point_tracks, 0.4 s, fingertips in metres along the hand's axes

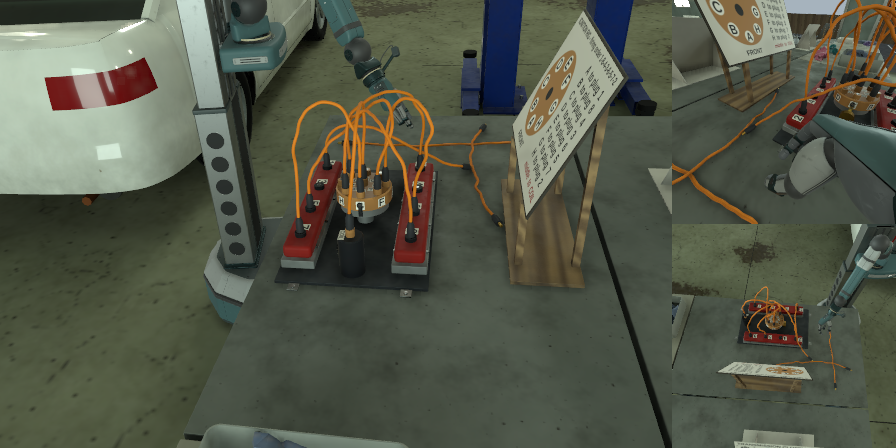R 204 -292 1691, 62 57 54, 4 66 -75, 16, tips 15 25 125, 15 69 125, 7 43 74. Base. Camera 1660, -7 -83 -55
0: (383.2, 89.4, 1.626)
1: (407.1, 115.7, 1.704)
2: (408.7, 122.5, 1.677)
3 thumb: (0.015, 0.025, 0.125)
4 index: (0.015, 0.069, 0.125)
5 middle: (0.007, 0.043, 0.074)
base: (0.000, 0.000, 0.000)

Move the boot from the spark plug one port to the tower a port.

0: (395.2, 92.1, 1.626)
1: (418.0, 117.9, 1.705)
2: (420.2, 124.7, 1.678)
4 index: (0.015, 0.068, 0.125)
5 middle: (0.006, 0.044, 0.074)
